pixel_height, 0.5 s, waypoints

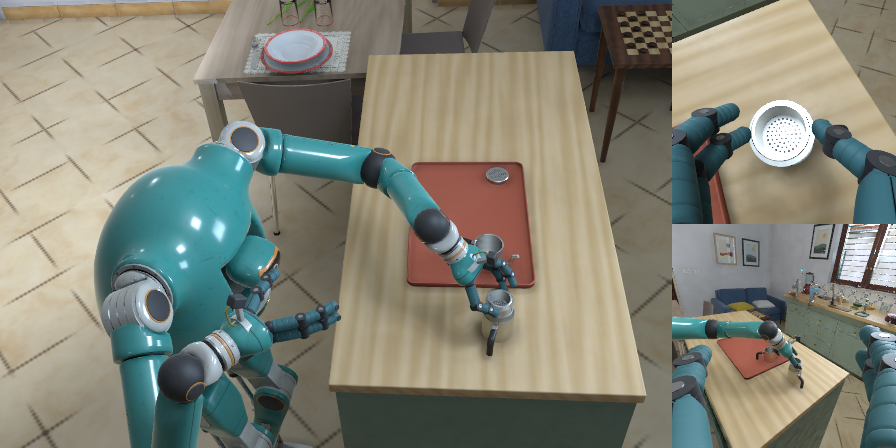R -145 961 809, 72 7 69, 69 -14 -71, 126, tips 0 -75 146, 12 74 147, -12 74 147. L 233 1301 1050, 59 77 -23, -50 13 -86, 58, tips 0 33 145, 12 -47 147, -12 -37 147. Base. Camera 1415, -6 70 71, 100 9 0

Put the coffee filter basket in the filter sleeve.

R299293454 L498302103500500500485t500489498i500500500m500518497 B500500500
